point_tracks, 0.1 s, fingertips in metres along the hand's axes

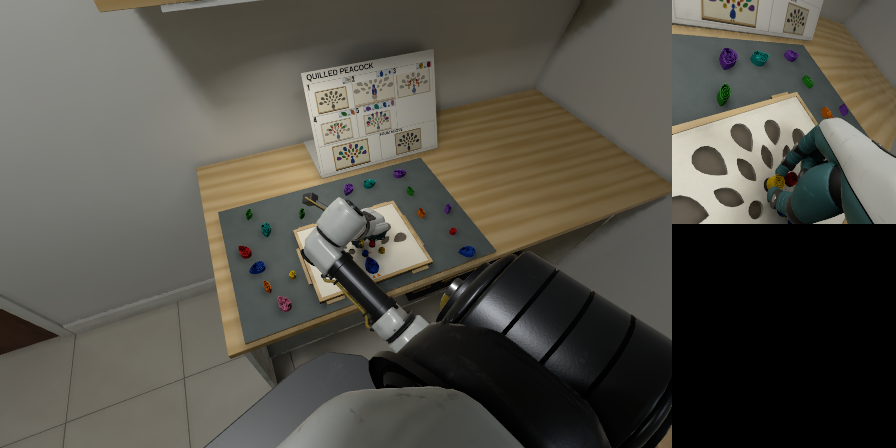R 64 40 795, -1 60 80, 63 -62 47, 4, tips 15 33 124, 16 59 126, 6 44 69, -10 41 61, -21 40 55. Base. Head -40 52. Camera 700, 1 -60 -80
0: (363.9, 208.6, 0.700)
1: (357.3, 241.9, 0.790)
2: (362.8, 235.9, 0.801)
3 thumb: (0.015, 0.033, 0.124)
4 index: (0.016, 0.059, 0.126)
5 middle: (0.006, 0.044, 0.069)
6 ring: (-0.010, 0.041, 0.061)
7 little: (-0.021, 0.040, 0.055)
base: (0.000, 0.000, 0.000)
head: (-0.706, 0.909)

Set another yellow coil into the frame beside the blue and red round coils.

0: (364.5, 209.4, 0.701)
1: (358.3, 242.1, 0.792)
2: (363.0, 237.1, 0.802)
3 thumb: (0.015, 0.039, 0.123)
4 index: (0.016, 0.054, 0.124)
6 ring: (-0.010, 0.041, 0.060)
